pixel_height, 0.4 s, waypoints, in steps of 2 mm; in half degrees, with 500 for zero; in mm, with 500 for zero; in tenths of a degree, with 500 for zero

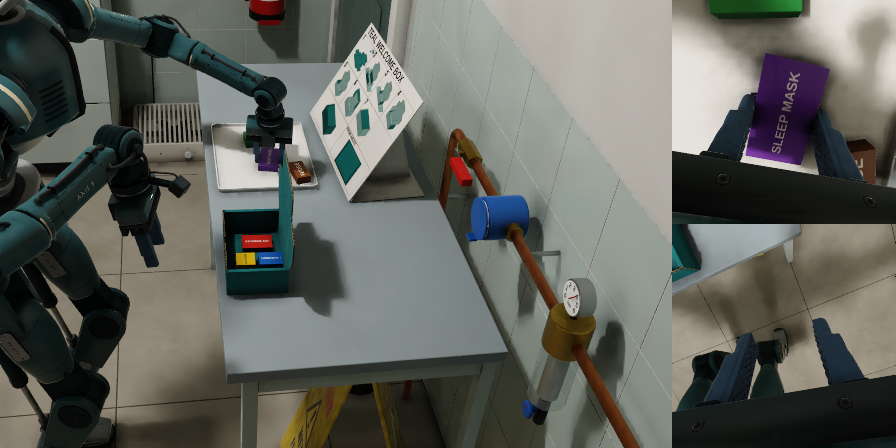R -241 923 1115, 21 98 0, 1 0 -100, 50. L -81 1148 1768, 0 98 21, 100 0 -1, 48. Base. Camera 1948, 5 60 80, 100 -7 0

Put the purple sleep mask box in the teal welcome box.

L269146415500501500495
